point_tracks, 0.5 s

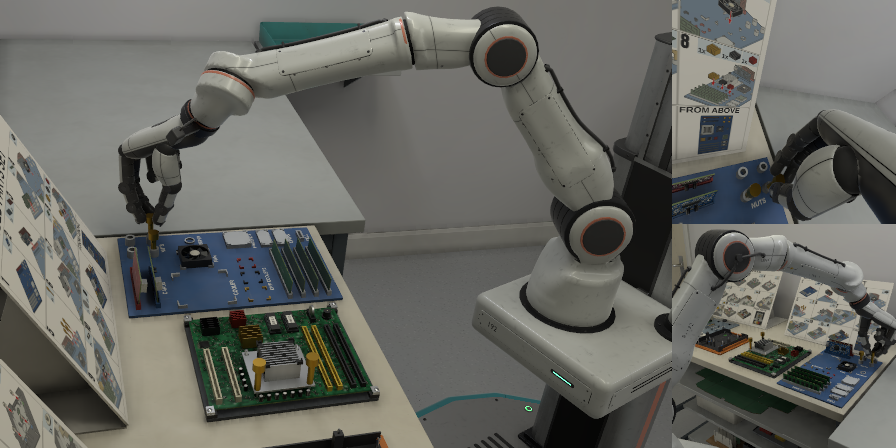R -315 -19 1434, -10 88 47, -88 -30 37, 7, tips 21 52 176, 34 80 178, 8 80 177, -15 61 80, -31 59 72. Base. Camera 791, 11 -86 -49
0: (150.1, 146.8, 1.378)
1: (156.7, 213.9, 1.429)
2: (144.3, 209.3, 1.439)
3: (0.021, 0.052, 0.176)
4: (0.034, 0.080, 0.178)
5: (0.008, 0.080, 0.177)
6: (-0.015, 0.061, 0.080)
7: (-0.031, 0.059, 0.072)
base: (0.000, 0.000, 0.000)

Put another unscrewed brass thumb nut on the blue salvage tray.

0: (150.4, 151.3, 1.382)
1: (155.3, 217.4, 1.434)
2: (146.0, 213.9, 1.442)
3: (0.022, 0.068, 0.170)
4: (0.032, 0.069, 0.174)
5: (0.008, 0.072, 0.174)
7: (-0.030, 0.059, 0.073)
